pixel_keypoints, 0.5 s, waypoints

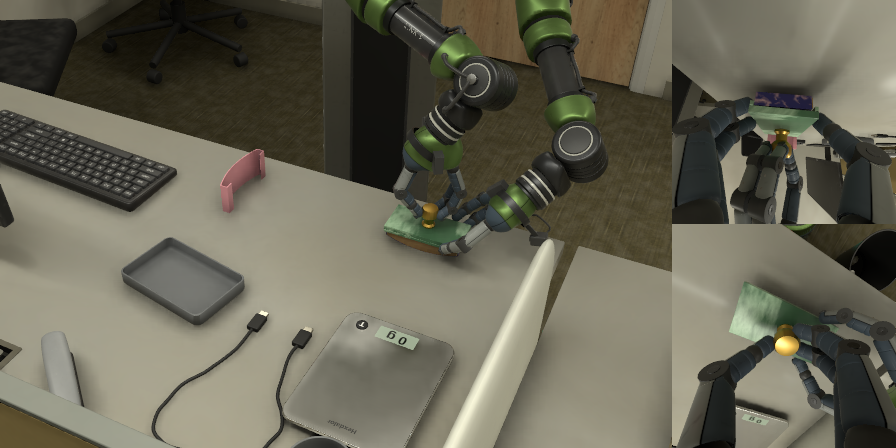R 148 -24 1373, 1 77 64, 99 -8 8, 18, tips 0 -17 144, 12 18 146, -12 18 146. L 193 15 1378, -62 37 69, -44 56 -70, 60, tips 0 39 145, 12 -40 147, -12 -38 147. Base. Camera 907, 0 -78 -62

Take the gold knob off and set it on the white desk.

R596381498588480493594469503t500526486i500478490m500477490 L675470500610530504625496496t500496500i500506499m500502500 B500500500
